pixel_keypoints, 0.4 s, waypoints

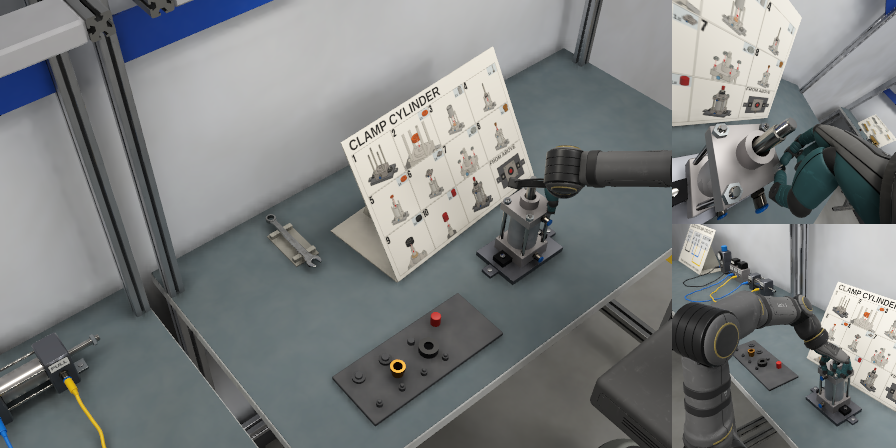R 399 -35 1507, 3 68 73, 36 -69 63, 2, tips 13 28 91, 16 49 93, 6 37 53. Base. Camera 1220, -3 -69 -72

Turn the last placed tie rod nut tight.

R724399500712478499714463501t500498500i500503500m500500500 B500500500
